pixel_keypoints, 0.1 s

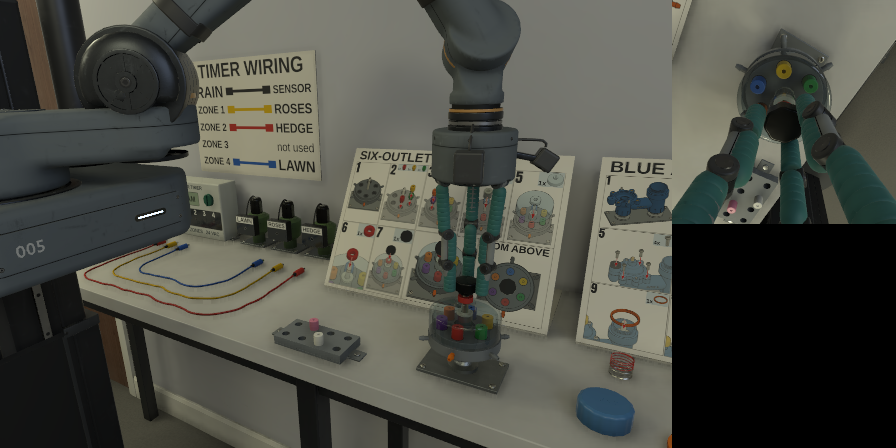R 175 74 609, 3 96 29, 64 20 -74, 31. Base. Camera 388, -4 -96 -28

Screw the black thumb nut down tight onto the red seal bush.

R633452502617573503641591501 B500500500
